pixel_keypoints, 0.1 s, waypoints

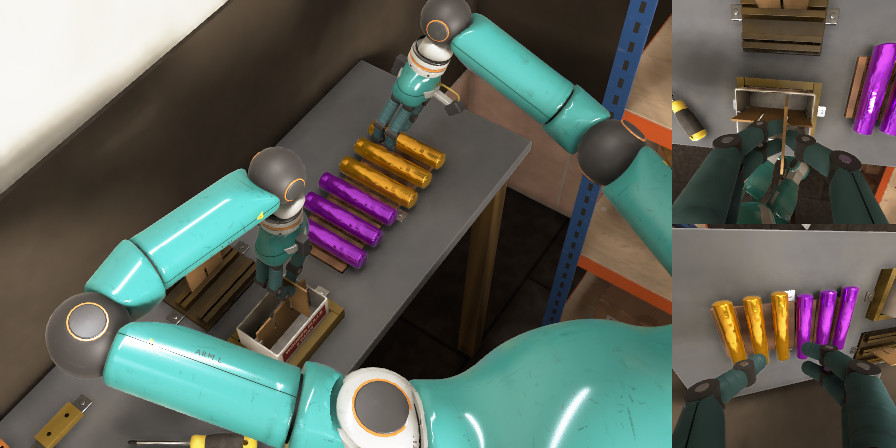R 98 -150 1382, -24 59 77, -59 54 -60, 38, tips 0 -28 145, 12 27 147, -12 27 147. L -72 85 1252, 1 62 78, 59 -64 50, 0, tips 0 8 144, 12 -6 146, -12 -6 145. Base. Camera 1190, -6 -58 -81

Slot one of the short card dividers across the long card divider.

R582281500568350499550373501t500500500i500500500m500500500 L447525516455591514447604514t500483491i500514493m500514493 B500500499
